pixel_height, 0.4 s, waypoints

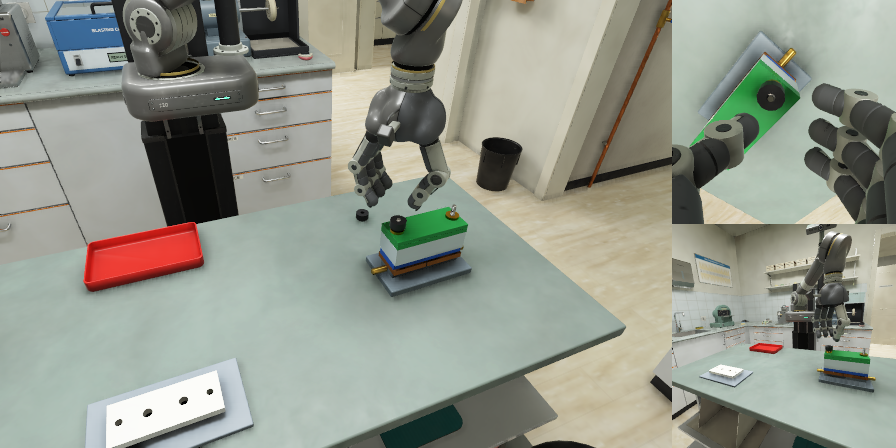R 106 372 587, -1 100 1, -88 -1 48, 41, tips 0 -33 176, 30 30 178, 0 31 178, -30 30 178. Base. Camera 545, 1 60 80, 100 -2 0

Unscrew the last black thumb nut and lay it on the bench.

R400198170499524499501t500500500i500500501m500500500r500500500 B500500500
